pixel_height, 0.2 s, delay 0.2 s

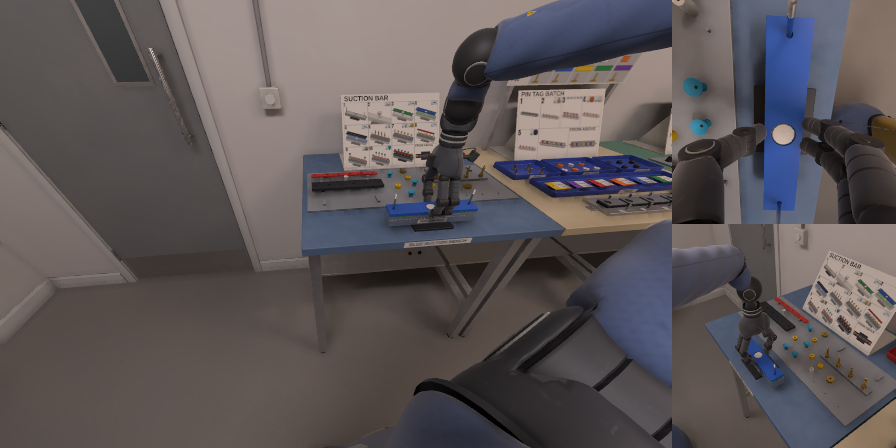R 283 374 555, 1 100 0, 10 0 -100, 44, tips 0 -34 176, 15 32 178, -15 32 178. Base. Camera 427, 0 63 78, 100 0 0

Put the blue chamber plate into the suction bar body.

R432203055500500500508t500496500i500503500m500503500
